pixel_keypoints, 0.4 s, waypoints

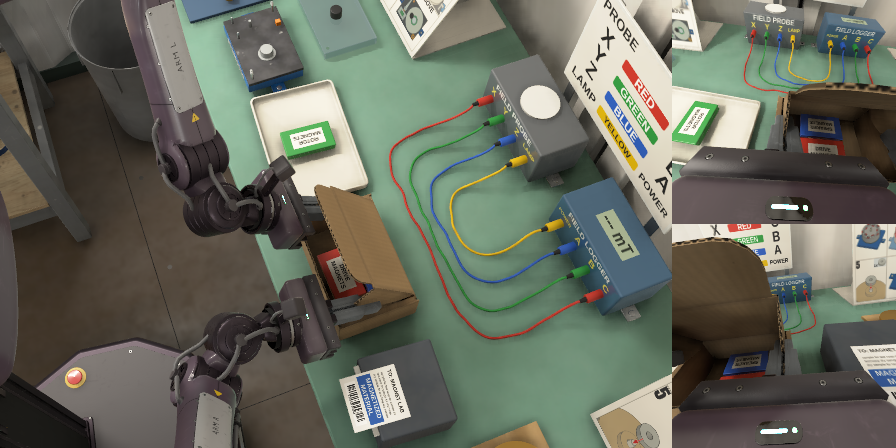R 49 115 1112, 90 -18 40, 33 87 -37, 2. L -7 -24 1172, 75 -3 66, 38 83 -40, 2. Base. Camera 1142, 1 -42 -91

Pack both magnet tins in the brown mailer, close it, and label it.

R457647501531610500536627501 L431475500502499493487450506 B500501500
